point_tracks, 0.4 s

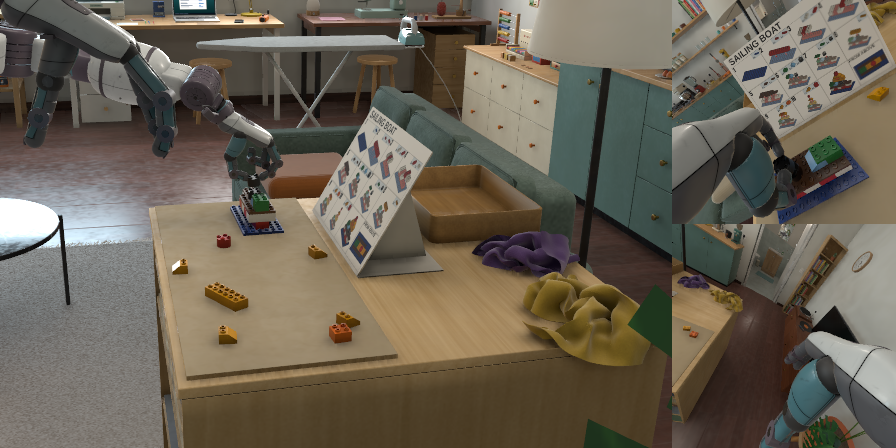R -265 -99 979, -3 94 34, 100 3 0, 119, tips 21 -14 152, 30 130 154, 6 130 155. L -196 -105 2100, -2 94 35, -96 8 -26, 14, tips 25 -34 134, 26 -80 136, 9 -57 78. Base. Camera 736, 2 -94 -35
0: (90.9, 24.6, 0.938)
1: (35.6, 131.9, 0.979)
2: (160.0, 136.0, 0.979)
3: (0.021, -0.014, 0.152)
4: (0.030, 0.130, 0.154)
5: (0.006, 0.130, 0.155)
10: (252.4, 130.1, 2.058)
11: (246.1, 179.4, 2.096)
12: (260.0, 178.5, 2.105)
13: (0.025, -0.034, 0.134)
14: (0.026, -0.080, 0.136)
15: (0.009, -0.057, 0.078)
base: (0.000, 0.000, 0.000)

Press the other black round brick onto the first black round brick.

0: (91.0, 24.7, 0.938)
1: (35.7, 132.0, 0.979)
2: (160.2, 136.2, 0.979)
10: (254.6, 135.2, 2.063)
11: (249.8, 183.9, 2.102)
12: (258.0, 183.6, 2.107)
13: (0.025, -0.040, 0.131)
14: (0.027, -0.072, 0.133)
